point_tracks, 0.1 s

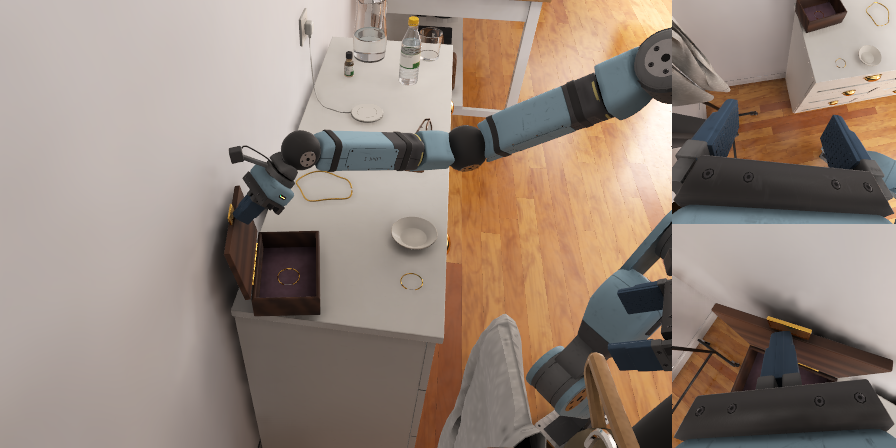R -184 -18 1123, -67 72 18, -49 -61 63, 0. L 376 133 725, -70 25 67, 46 -56 69, 94. Camera 962, 0 -72 -69
0: (282.1, 169.6, 1.102)
1: (244.9, 217.1, 1.117)
2: (241.0, 211.1, 1.130)
10: (736.9, 312.7, 0.645)
11: (631.3, 297.4, 0.765)
12: (622.4, 358.2, 0.686)

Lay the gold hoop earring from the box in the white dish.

0: (283.4, 169.6, 1.102)
1: (246.6, 217.4, 1.118)
2: (242.6, 211.3, 1.131)
10: (737.0, 312.6, 0.645)
11: (631.4, 297.3, 0.765)
12: (622.5, 358.1, 0.686)
